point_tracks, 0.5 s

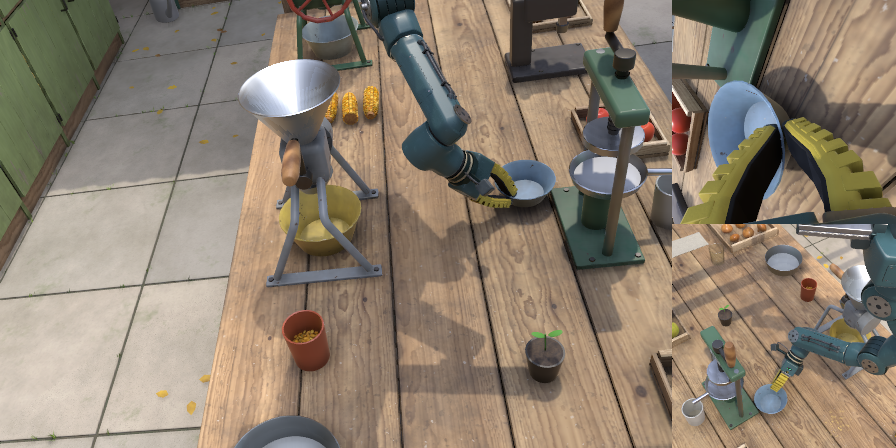R 346 -54 1303, 78 38 49, -44 90 2, 1. Base. Camera 1653, -16 -72 -67
0: (466.7, 171.3, 1.244)
1: (509.9, 191.5, 1.303)
2: (505.2, 200.8, 1.303)
base: (0.000, 0.000, 0.000)

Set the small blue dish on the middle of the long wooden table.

0: (466.5, 156.8, 1.220)
1: (510.6, 178.0, 1.279)
2: (506.0, 187.2, 1.279)
